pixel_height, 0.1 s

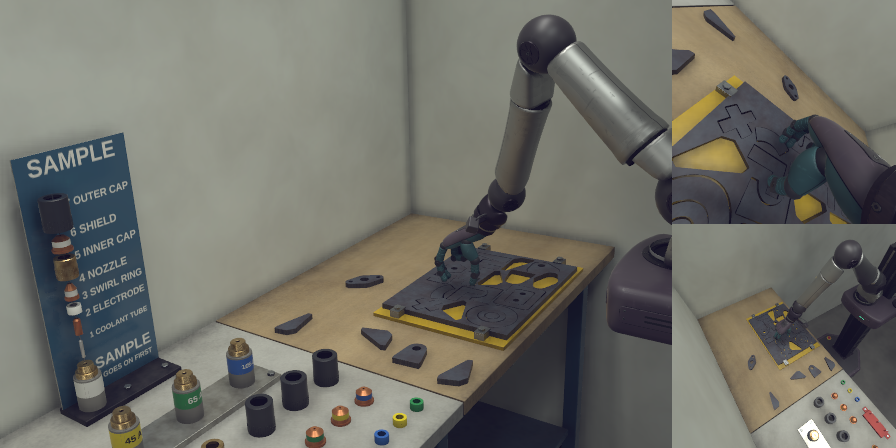R 237 664 1506, 5 100 2, -79 2 61, 52, tips 15 13 124, 23 80 125, 6 81 125, -10 41 65, -22 39 59. Base. Camera 723, -2 33 94, 100 6 0

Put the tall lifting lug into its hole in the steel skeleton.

R467281060500504501523t500488500i500512500m500512500r500499501l500500500 B500500500
